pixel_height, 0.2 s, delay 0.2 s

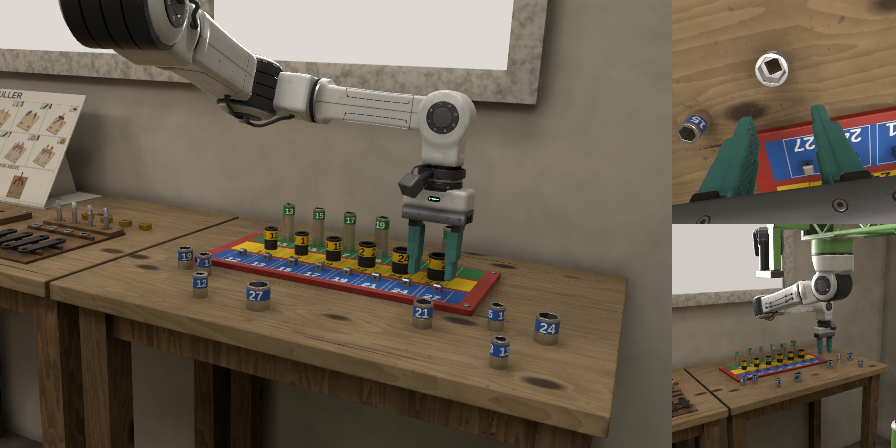R 157 291 942, -2 100 -5, -90 0 44, 45. Base. Camera 356, 1 24 97, 100 -4 0

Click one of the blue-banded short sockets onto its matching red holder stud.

R430273061499498500500 B500500500
